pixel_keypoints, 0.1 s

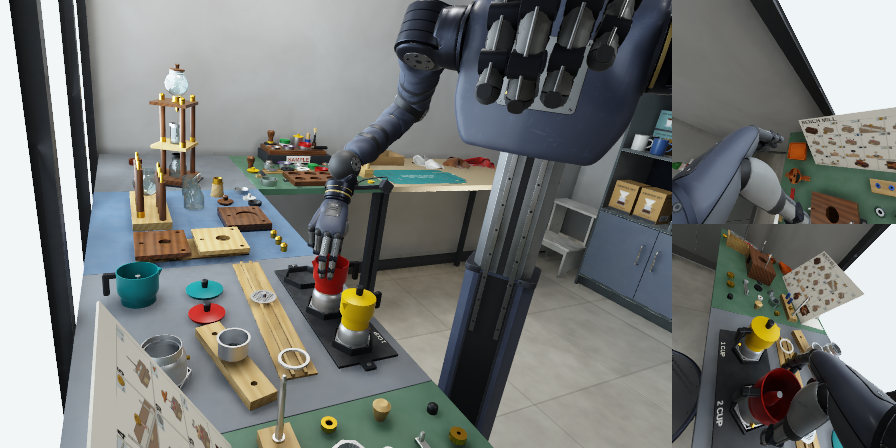R -9 86 967, -11 93 35, -21 32 -92, 86, tips 15 -4 125, 24 97 126, 6 97 125, -10 41 63, -22 40 57. L 118 -91 286, -11 93 35, 49 -25 83, 96, tips 15 12 123, 21 -106 124, 4 -106 125, -13 -107 122, -28 -104 102. Base. Camera 538, 11 -93 -35

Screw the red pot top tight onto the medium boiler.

R501480499500541502489572496t500500500i500500500m500501500r500500501l500500501 L734073500 B500500500
